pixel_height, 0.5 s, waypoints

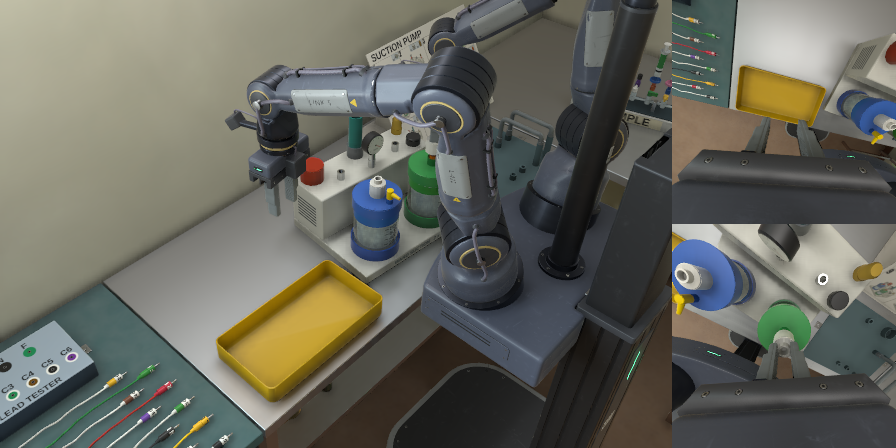R 217 867 1272, 0 100 0, 17 0 99, 17. L -95 797 957, 1 100 0, 56 0 83, 39. Base. Camera 1121, 0 66 75, 100 0 0

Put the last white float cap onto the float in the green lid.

R435133253500501500496 L282200324500502500500 B500500500
